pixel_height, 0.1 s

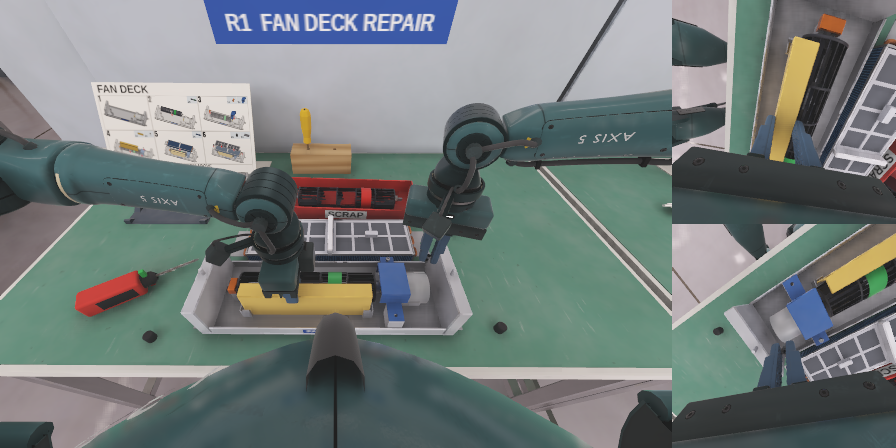R 161 353 258, 1 100 -8, -95 3 31, 8. L -76 404 221, 1 100 1, 0 -1 100, 25. Base. Head 0 47. Camera 495, 0 73 68, 100 0 0

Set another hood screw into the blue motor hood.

R414276132499500500492 L292288087500500500475 B500500500 E501500
